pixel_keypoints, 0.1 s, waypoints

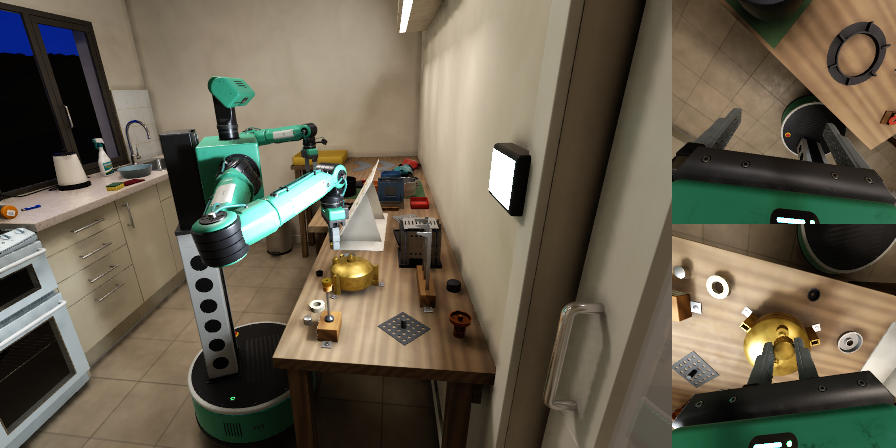R -5 59 1041, 6 93 35, -26 -33 91, 27. L -129 -278 1817, 5 93 36, 40 32 -86, 110. Base. Camera 566, -5 -93 -36

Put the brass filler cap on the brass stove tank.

R495479504498537515497533492 L473386500479423500471417500
